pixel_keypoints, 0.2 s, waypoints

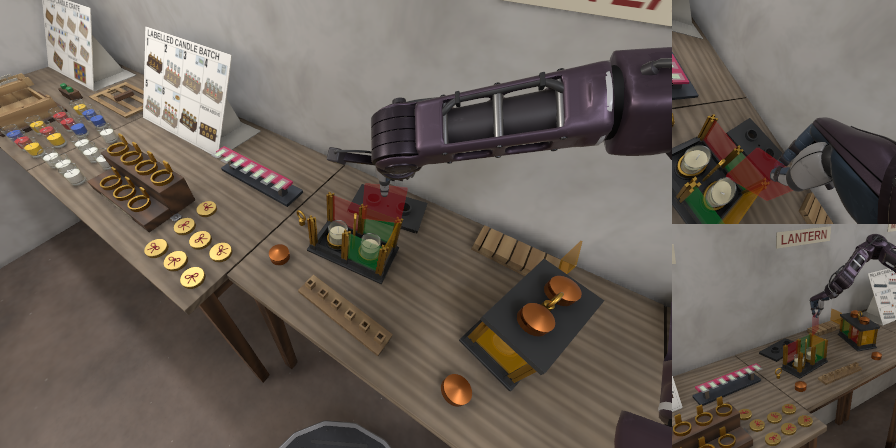R 89 -64 530, 1 62 79, 27 -76 59, 0, tips 13 34 105, 14 45 106, 6 37 54, -9 35 48, -18 34 44. Base. Head 4 50. Camera 591, 0 -64 -76

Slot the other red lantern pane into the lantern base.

R521360510515450509520439507t501509497i502492497m500500500r500500500l500499500 B500500500
